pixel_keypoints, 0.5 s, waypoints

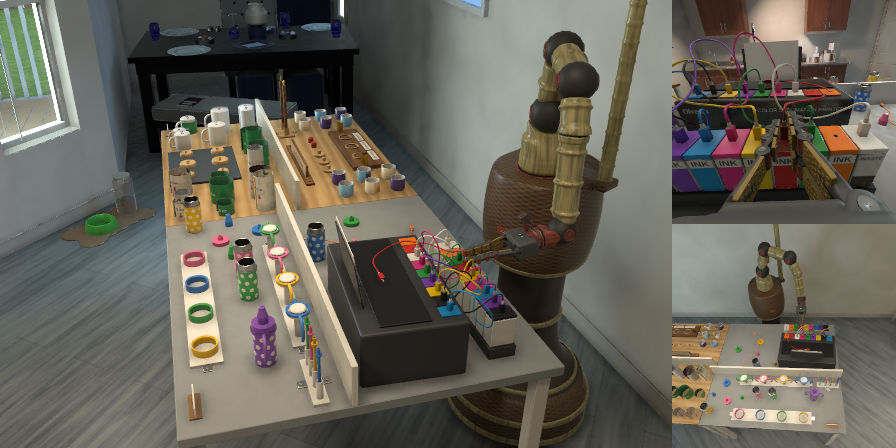R 379 94 1843, -95 27 -13, -25 -45 86, 11. Base. Camera 1102, -1 -88 -47

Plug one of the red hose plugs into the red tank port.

R673533499635553502631548497 B500500500
